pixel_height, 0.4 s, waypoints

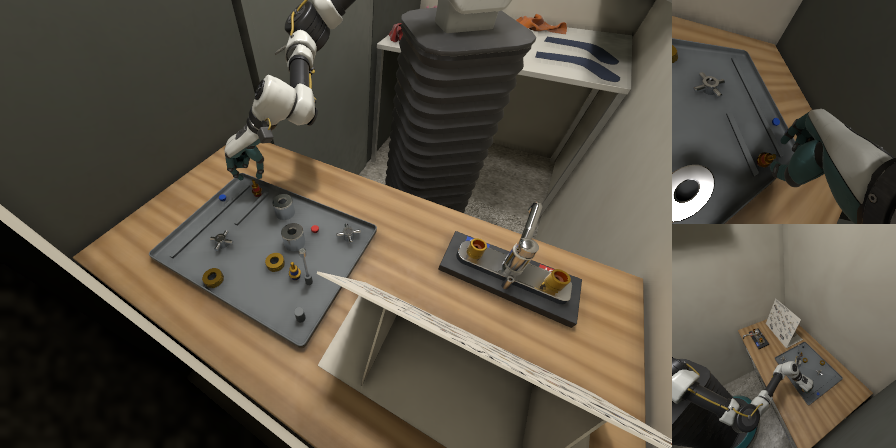R -249 517 614, 0 100 0, -100 0 -8, 18, tips 15 24 124, 15 70 125, 7 43 74, -10 40 66, -22 39 60. Base. Camera 589, -3 76 65, 100 4 0

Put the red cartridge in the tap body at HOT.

R254186034500500501501t500500500i500500500m500500500r500500500l500500500 B500500500
